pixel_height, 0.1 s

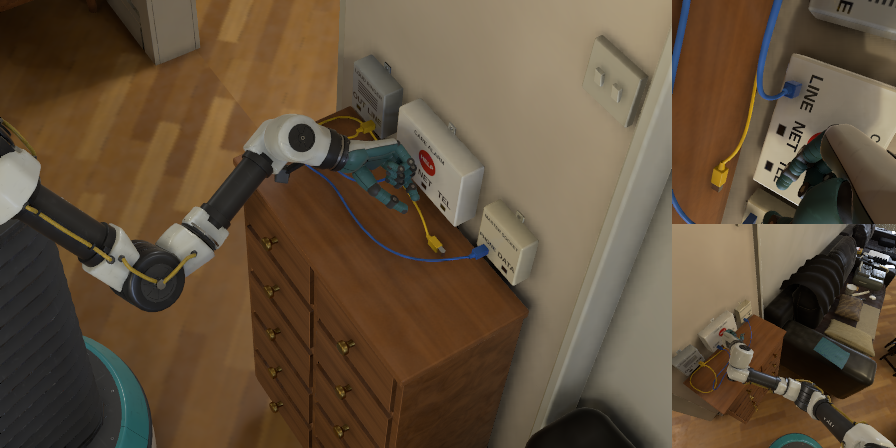R 146 1415 1143, 69 46 -56, 55 18 82, 11, tips 14 29 124, 15 65 126, 7 44 74, -10 40 66, -22 39 60. Base. Camera 1511, 2 79 61, 100 -2 0

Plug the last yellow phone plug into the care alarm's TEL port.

R416213080520513498499t500500500i500500500m500500500r500500500l500500500 B500500500
